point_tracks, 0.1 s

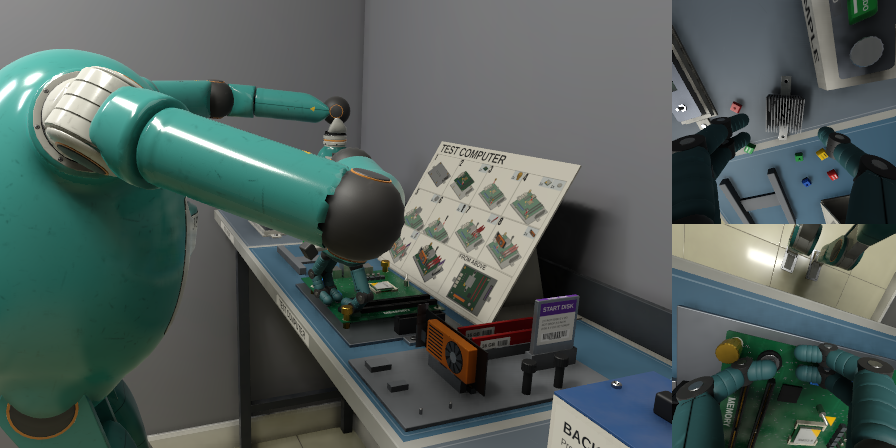R 6 140 945, -8 95 32, -64 -29 71, 17, tips 0 -16 123, 12 18 130, -12 19 131. L -7 -57 1480, -3 97 24, 100 3 2, 75, tips 0 47 145, 12 -46 146, -12 -46 147. Base. Camera 1223, 2 -97 -23
0: (344.3, 239.5, 0.907)
1: (345.7, 311.4, 0.932)
2: (331.6, 302.6, 0.958)
3: (0.000, -0.016, 0.123)
4: (0.012, 0.018, 0.130)
5: (-0.012, 0.019, 0.131)
10: (333.7, 155.3, 1.452)
11: (350.5, 201.8, 1.481)
12: (313.9, 200.8, 1.479)
13: (0.000, 0.047, 0.145)
14: (0.012, -0.046, 0.146)
15: (-0.012, -0.046, 0.147)
base: (0.000, 0.000, 0.000)

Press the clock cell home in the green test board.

0: (343.8, 248.2, 0.912)
1: (345.3, 320.3, 0.935)
2: (328.0, 308.8, 0.967)
3: (0.000, -0.025, 0.136)
10: (334.3, 154.9, 1.453)
11: (351.2, 201.3, 1.482)
12: (314.5, 200.4, 1.480)
14: (0.012, -0.045, 0.147)
15: (-0.012, -0.045, 0.147)
